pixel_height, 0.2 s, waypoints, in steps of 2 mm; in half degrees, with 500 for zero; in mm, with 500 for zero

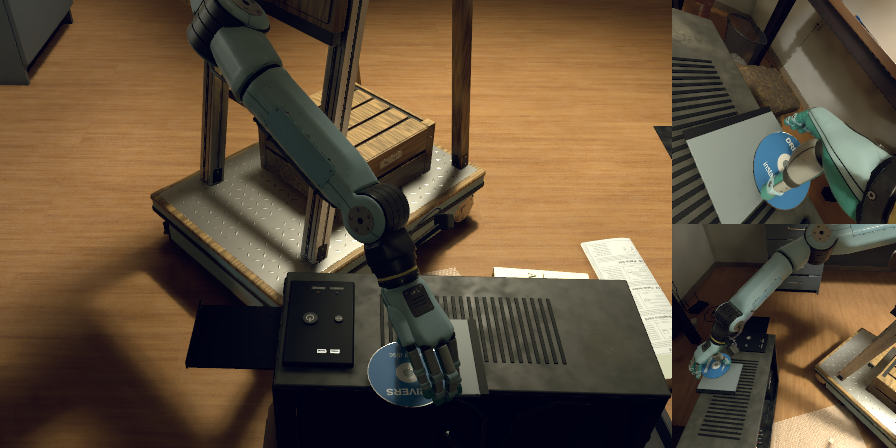R 137 832 662, 3 100 -6, 53 -6 -85, 96, tips 14 -11 123, 21 106 124, 4 106 125, -13 107 122, -28 104 102. Camera 1367, 0 65 76, 100 -1 0

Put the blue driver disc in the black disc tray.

R412362270501501500500t501498500
